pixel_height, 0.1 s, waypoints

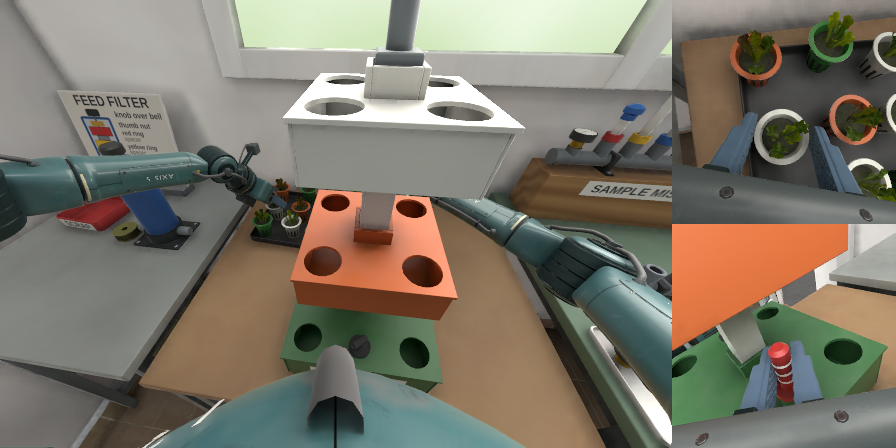R 54 340 309, -67 27 -69, -72 1 69, 15. L -176 400 537, 31 81 50, 85 0 -53, 52. Base. Head 0 42. Camera 466, 0 67 74, 100 0 0

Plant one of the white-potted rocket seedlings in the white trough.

R363246123501500500486 L270186113500501500499 B500500500 E500495
